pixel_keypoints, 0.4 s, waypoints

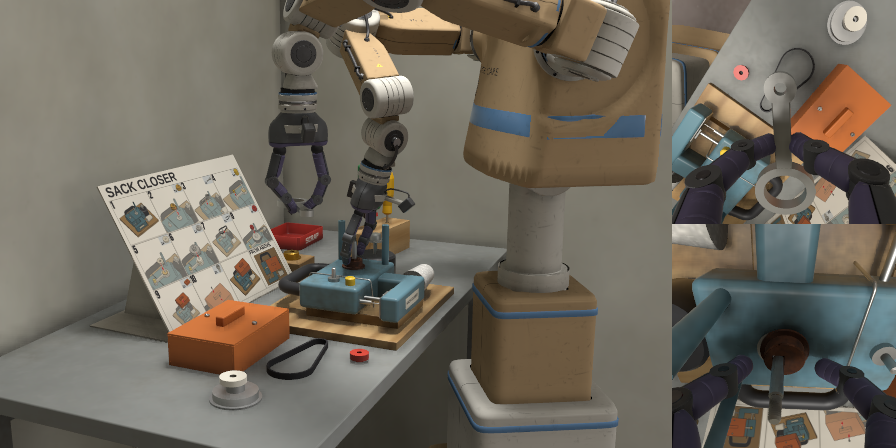R 34 54 1581, -23 92 33, -41 22 -89, 49, tips 0 -33 146, 0 32 147. L -58 -30 1313, 0 97 23, -96 7 -27, 6, tips 0 11 145, 0 -12 146. Base. Camera 512, 0 -97 -23

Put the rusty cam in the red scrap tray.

R532462502524542501510556501t500500500i500500500 L461357500457471501468470499t500470481i500543468 B500500500
